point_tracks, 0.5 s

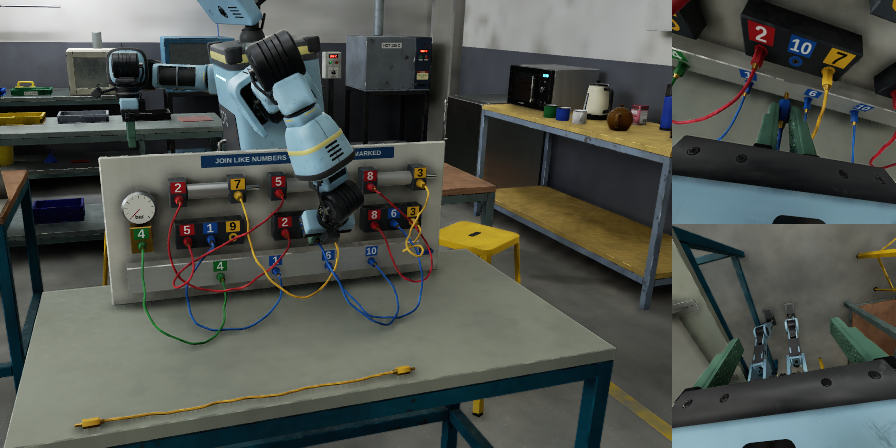R -588 -243 1879, -1 95 30, -32 -29 90, 110. L -46 33 1535, -28 39 88, 93 -11 34, 14. Base. Camera 671, 1 -95 -30
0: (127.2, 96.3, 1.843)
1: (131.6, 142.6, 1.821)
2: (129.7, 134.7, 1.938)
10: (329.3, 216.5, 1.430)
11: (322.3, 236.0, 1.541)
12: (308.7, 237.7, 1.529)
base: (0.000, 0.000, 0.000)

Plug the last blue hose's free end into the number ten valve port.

10: (321.7, 213.5, 1.471)
11: (314.6, 232.9, 1.581)
12: (306.6, 233.7, 1.575)
